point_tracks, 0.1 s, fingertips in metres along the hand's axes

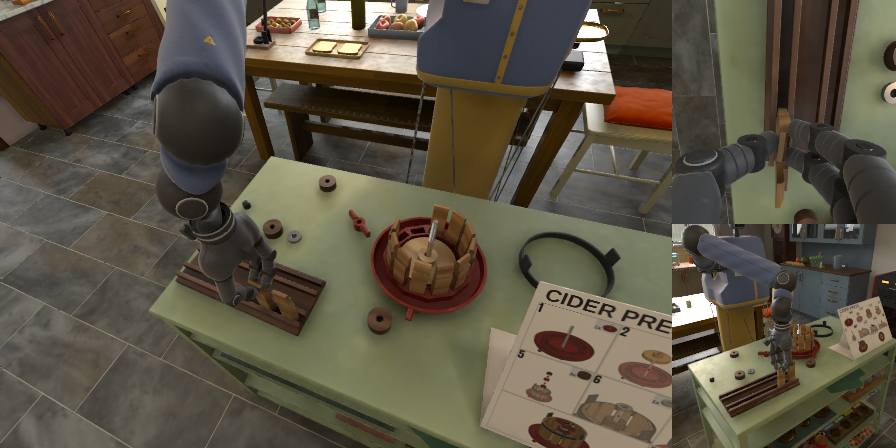R -154 112 615, 11 59 80, 42 -76 50, 5, tips 0 -17 178, 15 12 179, -15 10 179. Camera 652, -9 -64 -77
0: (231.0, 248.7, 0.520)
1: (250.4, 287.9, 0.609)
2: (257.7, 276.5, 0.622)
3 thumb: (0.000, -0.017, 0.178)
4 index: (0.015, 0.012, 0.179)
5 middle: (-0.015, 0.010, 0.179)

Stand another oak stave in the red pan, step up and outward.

0: (230.8, 248.8, 0.520)
1: (251.0, 286.7, 0.610)
2: (256.7, 277.8, 0.620)
3 thumb: (0.000, -0.003, 0.171)
4 index: (0.015, 0.004, 0.175)
5 middle: (-0.015, 0.000, 0.174)
